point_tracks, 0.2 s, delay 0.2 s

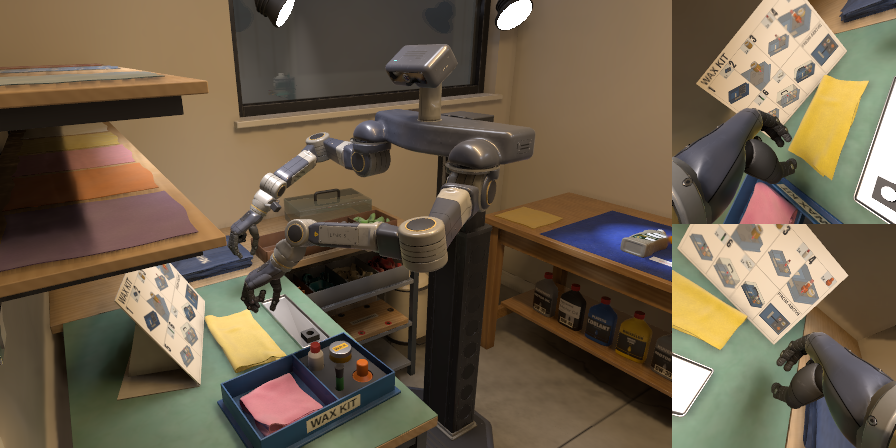R -295 94 1546, 2 94 35, -90 17 -39, 26, tips 15 26 124, 24 68 125, 6 67 125, -10 40 66, -21 39 59. L -183 209 1206, 3 94 35, 100 0 -8, 26, tips 15 -26 124, 24 -67 125, 6 -68 126, -10 -40 66, -21 -39 60. Base. Camera 1576, -3 -94 -35
0: (241.6, 217.2, 1.504)
1: (251.9, 250.3, 1.555)
2: (238.1, 253.0, 1.537)
3: (0.015, 0.026, 0.124)
4: (0.024, 0.068, 0.125)
5: (0.006, 0.067, 0.125)
6: (-0.010, 0.040, 0.066)
7: (-0.021, 0.039, 0.059)
10: (259.4, 262.3, 1.164)
11: (272.2, 305.1, 1.204)
12: (254.5, 304.8, 1.208)
13: (0.015, -0.026, 0.124)
14: (0.024, -0.067, 0.125)
15: (0.006, -0.068, 0.126)
16: (-0.010, -0.040, 0.066)
17: (-0.021, -0.039, 0.060)
base: (0.000, 0.000, 0.000)

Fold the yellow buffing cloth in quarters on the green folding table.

0: (241.6, 217.3, 1.504)
1: (251.9, 250.3, 1.555)
2: (238.0, 253.1, 1.537)
3: (0.015, 0.025, 0.124)
4: (0.023, 0.068, 0.125)
5: (0.006, 0.068, 0.125)
6: (-0.010, 0.041, 0.066)
10: (258.1, 262.8, 1.172)
11: (275.3, 306.1, 1.209)
12: (248.1, 304.6, 1.218)
13: (0.015, -0.010, 0.124)
14: (0.024, -0.083, 0.125)
15: (0.006, -0.083, 0.126)
